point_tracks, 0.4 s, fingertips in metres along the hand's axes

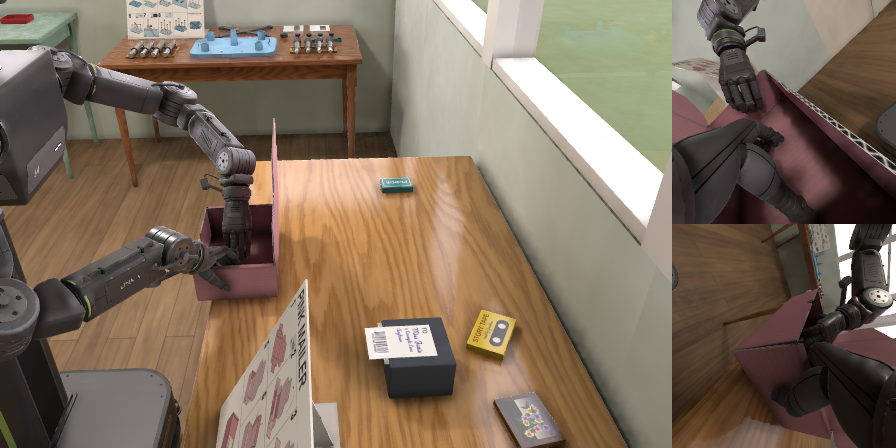R -222 125 1219, 51 72 47, -4 -53 85, 4, tips 14 33 103, 19 49 105, 4 50 104, -11 51 102, -23 50 91. L -233 62 1365, 2 86 51, -4 -51 86, 81, tips 13 11 103, 18 -88 105, 4 -89 105, -10 -90 102, -23 -88 85. Base. Camera 1567, -1 -85 -53
0: (190.3, 242.6, 1.163)
1: (226.0, 287.5, 1.209)
2: (227.4, 280.4, 1.229)
3 thumb: (0.014, 0.033, 0.103)
4 index: (0.019, 0.049, 0.105)
5 middle: (0.004, 0.050, 0.104)
6 ring: (-0.011, 0.051, 0.102)
7 little: (-0.023, 0.050, 0.091)
10: (227.5, 204.2, 1.303)
11: (235.5, 238.1, 1.408)
12: (230.9, 262.4, 1.322)
13 thumb: (0.013, 0.011, 0.103)
14 index: (0.018, -0.088, 0.105)
15 middle: (0.004, -0.089, 0.105)
16 ring: (-0.010, -0.090, 0.102)
17 little: (-0.023, -0.088, 0.085)
base: (0.000, 0.000, 0.000)

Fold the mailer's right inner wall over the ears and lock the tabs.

0: (211.2, 241.2, 1.165)
1: (246.1, 285.6, 1.213)
2: (247.0, 279.6, 1.230)
3 thumb: (0.019, 0.071, 0.076)
4 index: (0.016, 0.030, 0.096)
5 middle: (0.004, 0.044, 0.102)
6 ring: (-0.010, 0.045, 0.100)
7 little: (-0.023, 0.048, 0.091)
10: (246.4, 207.0, 1.307)
11: (252.7, 239.3, 1.414)
12: (249.6, 264.6, 1.329)
14 index: (0.018, -0.089, 0.105)
15 middle: (0.001, -0.086, 0.107)
